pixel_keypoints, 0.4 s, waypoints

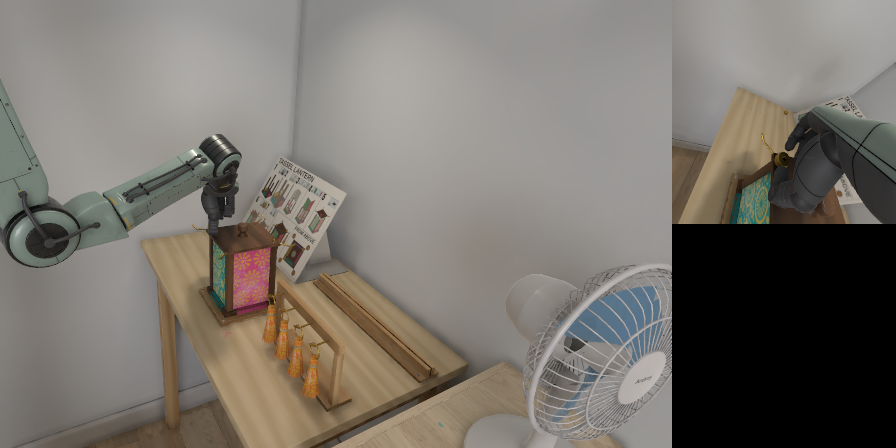R -306 12 1091, -11 90 43, -20 -44 88, 17, tips 22 31 129, 23 82 130, 8 53 90, -13 49 79. Base. Camera 660, 10 -92 -39

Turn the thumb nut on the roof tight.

R379440504381509509375503496t500506500i500495500m500500499r500500500 B500500500
